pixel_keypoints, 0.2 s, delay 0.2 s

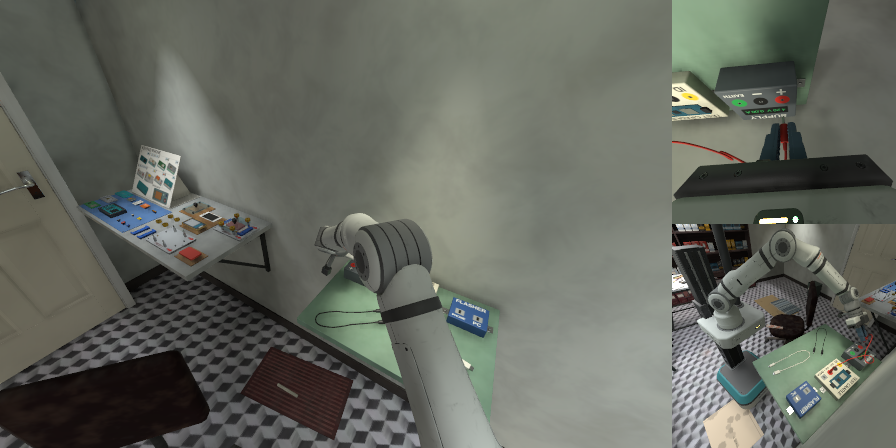R 63 111 938, 37 29 88, -85 -28 45, 11. Base. Camera 696, 1 -85 -53

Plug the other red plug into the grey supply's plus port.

R504537508519549510513546505 B500500500
